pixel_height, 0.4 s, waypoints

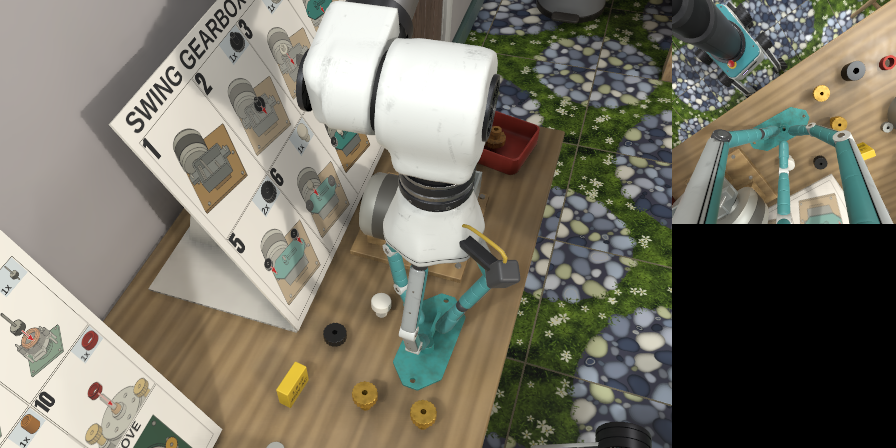R 55 603 391, 0 100 0, -100 0 -10, 16, tips 0 -14 199, 13 7 199, -13 7 199. Camera 648, -5 75 66, 100 6 0

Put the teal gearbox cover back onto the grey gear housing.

R426339017500498500508t500496500i504502500m497502500
